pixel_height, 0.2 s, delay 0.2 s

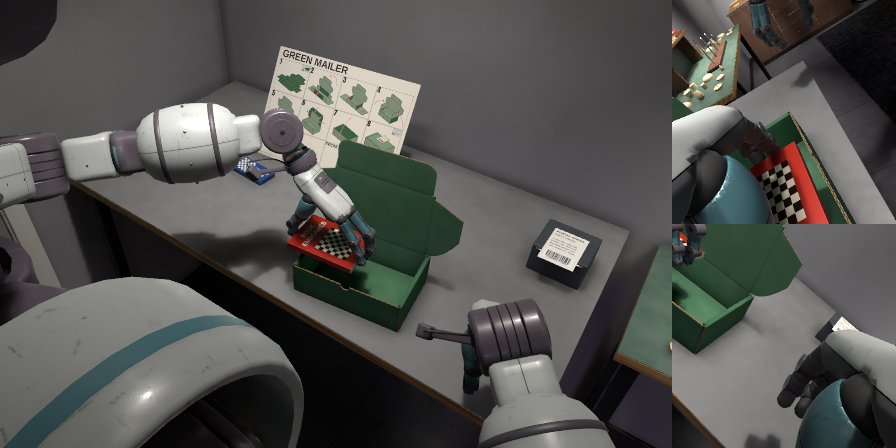R 238 759 529, 0 100 0, 36 0 93, 60, tips 21 17 153, 30 98 154, 6 98 154. L -4 778 827, 0 100 -1, -88 0 47, 119, tips 22 24 146, 30 -138 150, 6 -138 150. Base. Camera 900, 1 66 75, 100 -2 0

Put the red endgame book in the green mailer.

R474363141500500500501t500500500i500500500m500500500 L356253110501499499500t498472506i499522506m500514502
